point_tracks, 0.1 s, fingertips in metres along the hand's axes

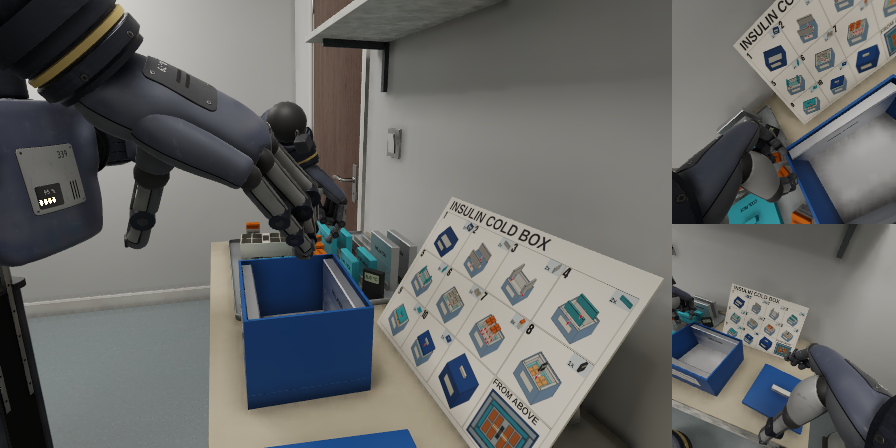R -88 4 316, -12 77 63, 97 -6 25, 96, tips 15 -12 123, 21 106 124, 4 106 125, -13 107 122, -28 104 102. L -34 21 809, -24 95 21, -94 -17 -30, 17, tips 15 -24 124, 15 -70 125, 6 -43 74, -10 -41 66, -22 -39 60. Base. Camera 435, 2 -96 -27
0: (207.2, 71.3, 0.241)
1: (137.1, 233.1, 0.301)
2: (294.7, 224.2, 0.330)
3 thumb: (0.015, -0.012, 0.123)
4 index: (0.021, 0.106, 0.124)
5 middle: (0.004, 0.106, 0.125)
6 ring: (-0.013, 0.107, 0.122)
7 little: (-0.028, 0.104, 0.102)
10: (332.1, 174.1, 0.784)
11: (308.7, 232.3, 0.803)
12: (326.7, 235.3, 0.814)
13 thumb: (0.015, -0.024, 0.124)
14 index: (0.015, -0.070, 0.125)
15 middle: (0.006, -0.043, 0.074)
16 ring: (-0.010, -0.041, 0.066)
17 little: (-0.022, -0.039, 0.060)
base: (0.000, 0.000, 0.000)

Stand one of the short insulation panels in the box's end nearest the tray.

0: (206.9, 70.1, 0.241)
1: (137.0, 232.2, 0.301)
2: (294.6, 223.2, 0.330)
10: (343.5, 169.6, 0.820)
11: (324.6, 226.5, 0.842)
12: (342.0, 228.3, 0.853)
13 thumb: (0.015, -0.025, 0.124)
14 index: (0.016, -0.070, 0.125)
15 middle: (0.007, -0.044, 0.075)
17 little: (-0.021, -0.039, 0.060)
